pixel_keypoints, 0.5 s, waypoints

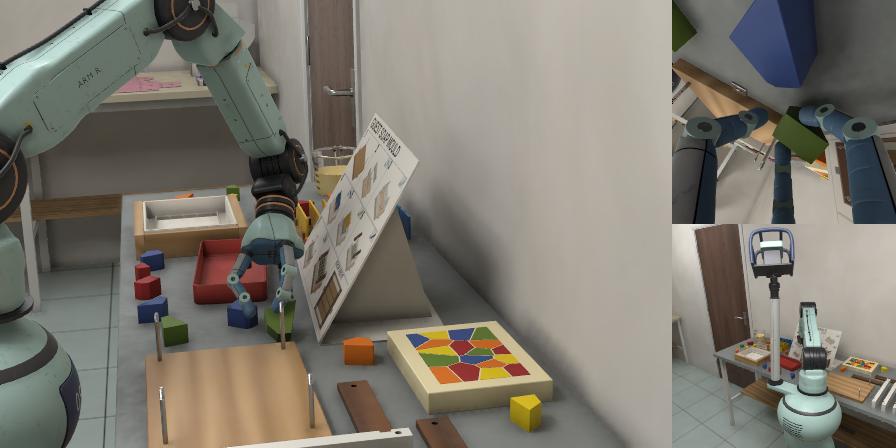R -99 126 1627, -3 88 -48, 100 6 5, 36, tips 0 -26 146, 23 12 147, -23 12 146. Base. Camera 586, -3 -96 -26

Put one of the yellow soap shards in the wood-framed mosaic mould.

R433506514407609514449613514t500497501i503503500m497503500 B500500500
